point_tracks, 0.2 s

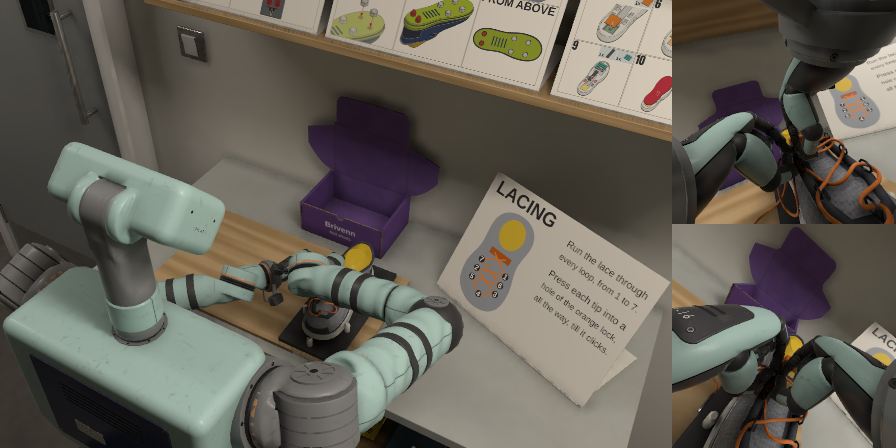R -13 122 1455, -3 56 83, 55 -68 48, 0, tips 15 33 90, 16 44 92, 5 36 54. L -25 114 1463, 71 45 53, -41 89 -21, 0, tips 14 -32 91, 17 -44 92, 5 -37 53. Base. Camera 1150, 0 -76 -65
0: (330.5, 250.3, 1.356)
1: (326.5, 283.3, 1.450)
2: (331.7, 276.6, 1.460)
3: (0.015, 0.033, 0.090)
4: (0.016, 0.044, 0.092)
5: (0.005, 0.036, 0.054)
10: (281.3, 251.8, 1.399)
11: (321.5, 280.1, 1.461)
12: (325.4, 271.7, 1.465)
13: (0.014, -0.032, 0.091)
14: (0.017, -0.044, 0.092)
15: (0.005, -0.037, 0.053)
base: (0.000, 0.000, 0.000)

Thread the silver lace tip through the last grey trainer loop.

0: (330.7, 250.5, 1.355)
1: (326.7, 283.5, 1.450)
2: (331.9, 276.8, 1.459)
3: (0.015, 0.039, 0.088)
4: (0.017, 0.038, 0.089)
5: (0.005, 0.037, 0.053)
10: (281.8, 252.3, 1.398)
11: (322.0, 280.5, 1.460)
12: (325.8, 272.1, 1.464)
13: (0.014, -0.029, 0.091)
14: (0.016, -0.046, 0.092)
